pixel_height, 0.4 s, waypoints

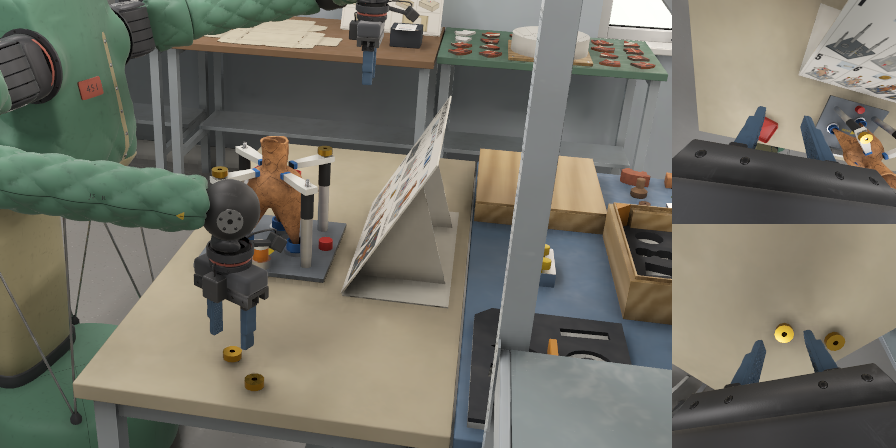R -137 704 1109, 0 100 0, 80 0 -60, 54. L 87 470 1779, 0 100 0, -14 0 -99, 50. Camera 752, 1 42 91, 100 -3 0

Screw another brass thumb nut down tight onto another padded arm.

R231349017500500500500 L368075283500500500500
